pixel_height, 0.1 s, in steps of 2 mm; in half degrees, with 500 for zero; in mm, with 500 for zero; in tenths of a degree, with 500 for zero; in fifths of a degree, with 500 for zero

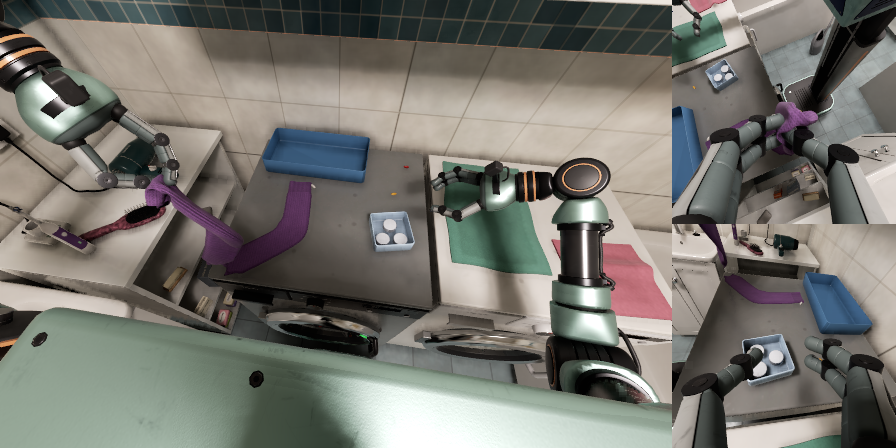R 239 448 364, -79 53 29, 22 -19 96, 46, tips 0 -32 145, 12 31 147, -12 30 147. L -252 264 242, 49 84 -24, -55 9 -83, 0, tips 0 5 142, 12 -8 145, -12 -8 144. Base. Head 9 57. Camera 1482, 0 84 54, 100 0 0

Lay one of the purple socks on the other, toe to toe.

R437195517500500500501t500500499i500501500m500501500 L160188603504514501500t500480488i500517492m500516492 B500500500 E499500
